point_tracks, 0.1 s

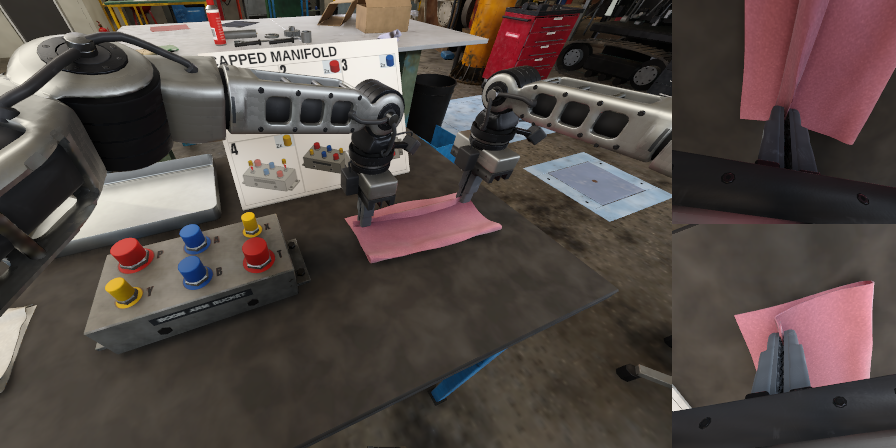R 273 -61 553, 0 71 71, 31 67 -68, 3. L 55 -11 503, 0 71 70, 31 67 -68, 3. Base. Head 0 45. Camera 382, 0 -71 -71
0: (486.2, 141.8, 0.468)
1: (459.9, 191.1, 0.560)
2: (466.8, 197.5, 0.545)
10: (368.8, 163.5, 0.419)
11: (365.7, 221.5, 0.495)
12: (361.2, 213.8, 0.511)
base: (0.000, 0.000, 0.000)
head: (0.000, 0.784)

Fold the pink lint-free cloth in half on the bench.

0: (480.1, 145.5, 0.483)
1: (453.5, 191.2, 0.580)
2: (463.8, 201.0, 0.556)
10: (365.9, 166.3, 0.433)
11: (364.6, 224.5, 0.505)
12: (357.8, 212.7, 0.529)
